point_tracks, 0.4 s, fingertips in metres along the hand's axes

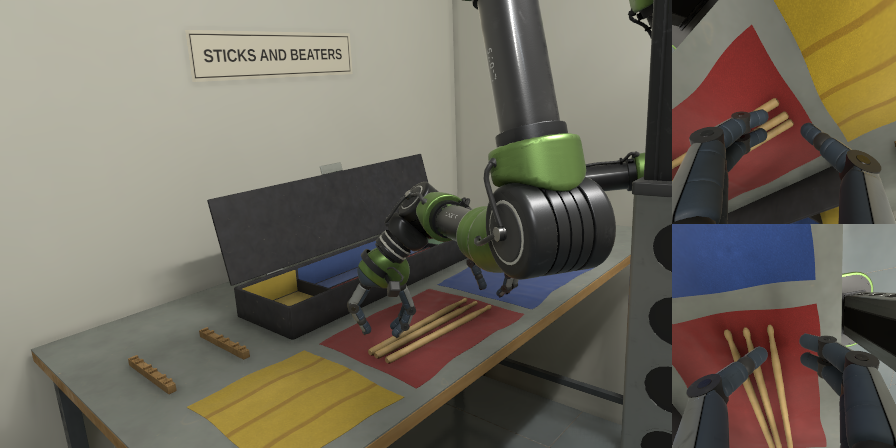R 340 133 1155, 8 97 23, 63 13 -77, 35, tips 0 -27 145, 12 25 146, -12 25 146. L 83 187 980, 0 94 35, -100 1 -5, 36, tips 0 27 145, 12 -26 147, -12 -26 147. Base. Camera 1295, -8 -97 -24
0: (491.7, 231.1, 1.127)
1: (481.4, 282.0, 1.176)
2: (503.3, 287.7, 1.134)
3 thumb: (0.000, -0.027, 0.145)
4 index: (0.012, 0.025, 0.146)
5 middle: (-0.012, 0.025, 0.146)
10: (382.8, 265.6, 0.937)
11: (365.3, 325.4, 0.978)
12: (395.5, 324.6, 0.981)
13 thumb: (0.000, 0.027, 0.145)
14 index: (0.012, -0.026, 0.147)
15 middle: (-0.012, -0.026, 0.147)
base: (0.000, 0.000, 0.000)

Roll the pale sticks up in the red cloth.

0: (492.9, 237.8, 1.115)
1: (482.2, 288.9, 1.164)
2: (505.0, 294.8, 1.123)
4 index: (0.012, 0.026, 0.147)
5 middle: (-0.012, 0.026, 0.147)
10: (393.2, 271.0, 0.937)
11: (377.8, 330.1, 0.982)
12: (408.3, 333.2, 0.967)
15 middle: (-0.012, -0.025, 0.147)
